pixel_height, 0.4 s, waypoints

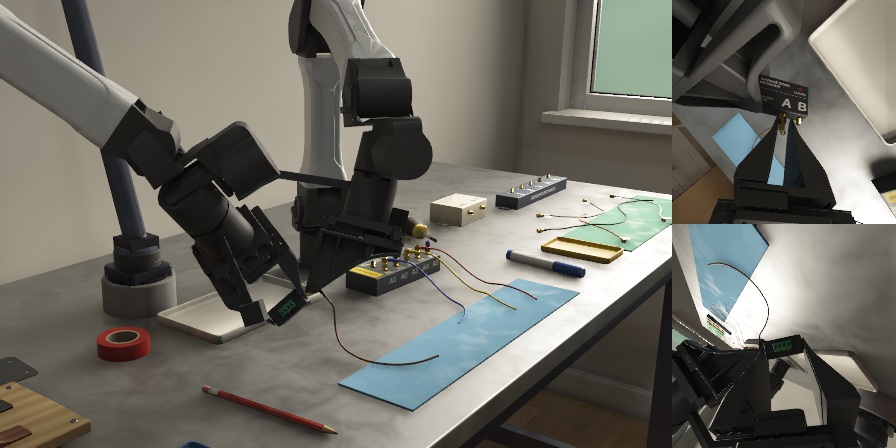R -59 346 892, 42 73 54, -78 60 -20, 45. L -28 334 937, -24 94 -26, -2 27 96, 14. Camera 417, 0 27 96, 100 0 0

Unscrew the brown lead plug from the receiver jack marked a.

R284304071500500500490 L313283080426562482500
